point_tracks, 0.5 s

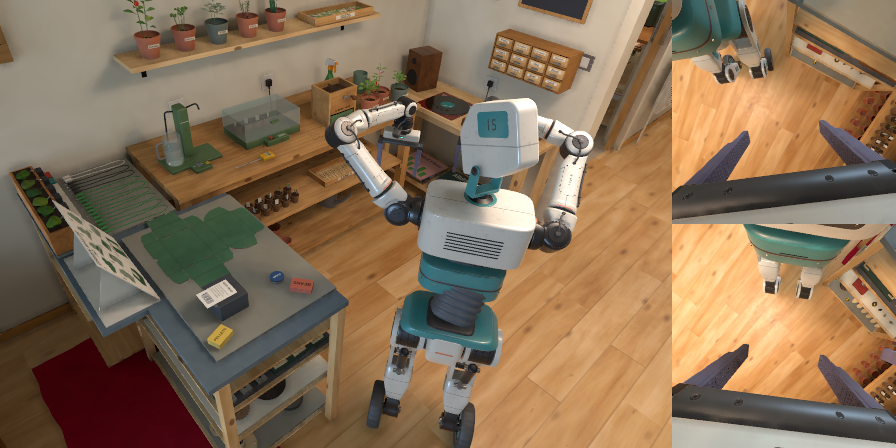R 513 -196 1781, -5 77 63, -97 -19 16, 128. L 233 -210 1831, -4 77 63, -97 -19 16, 128. Base. Camera 1307, 5 -77 -63
0: (480.0, 142.2, 1.705)
1: (492.6, 174.0, 1.769)
2: (452.4, 167.2, 1.793)
10: (399.7, 140.8, 1.755)
11: (376.7, 165.1, 1.843)
12: (414.9, 171.6, 1.819)
base: (0.000, 0.000, 0.000)

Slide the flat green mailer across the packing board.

0: (480.2, 142.3, 1.704)
1: (492.7, 174.0, 1.768)
2: (452.5, 167.2, 1.792)
10: (399.9, 140.8, 1.754)
11: (376.8, 165.1, 1.842)
12: (414.9, 171.7, 1.818)
base: (0.014, 0.000, 0.018)
